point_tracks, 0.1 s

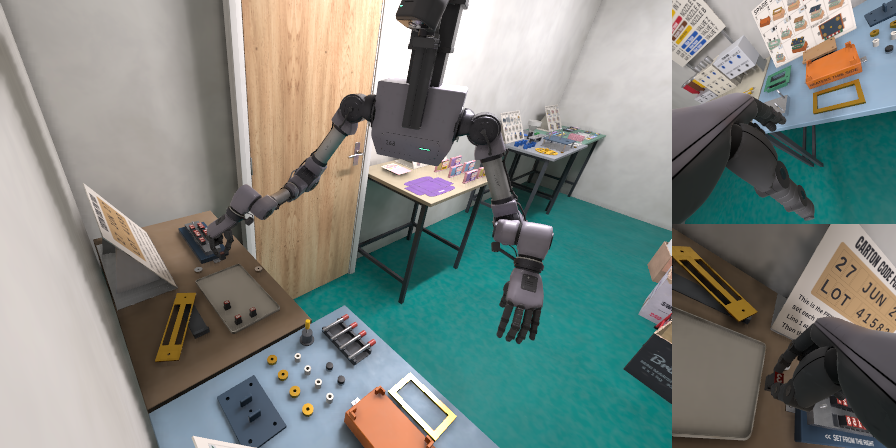R -410 99 1143, -8 86 51, -91 15 -40, 3, tips 14 33 124, 21 58 126, 5 44 65, -12 41 57, -27 38 52. L 435 245 828, -8 86 51, 38 -45 81, 96, tips 15 12 123, 26 -105 124, 5 -106 125, -16 -106 122, -40 -102 103. Base. Camera 795, 8 -86 -51
0: (216.9, 221.9, 1.082)
1: (223.8, 250.1, 1.147)
2: (217.1, 251.2, 1.138)
3: (0.014, 0.033, 0.124)
4: (0.021, 0.058, 0.126)
5: (0.005, 0.044, 0.065)
6: (-0.012, 0.041, 0.057)
7: (-0.027, 0.038, 0.052)
10: (520.4, 282.1, 0.767)
11: (502.0, 302.9, 0.875)
12: (504.1, 333.7, 0.781)
13: (0.015, 0.012, 0.123)
14: (0.026, -0.105, 0.124)
15: (0.005, -0.106, 0.125)
16: (-0.016, -0.106, 0.122)
17: (-0.040, -0.102, 0.103)
base: (0.000, 0.000, 0.000)

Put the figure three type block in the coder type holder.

0: (212.6, 214.6, 1.120)
1: (219.2, 242.3, 1.185)
2: (213.5, 243.3, 1.177)
3: (0.017, 0.042, 0.122)
4: (0.020, 0.049, 0.122)
5: (0.005, 0.044, 0.063)
6: (-0.011, 0.041, 0.057)
7: (-0.027, 0.039, 0.051)
10: (520.3, 282.0, 0.767)
11: (501.9, 302.8, 0.875)
12: (504.0, 333.6, 0.781)
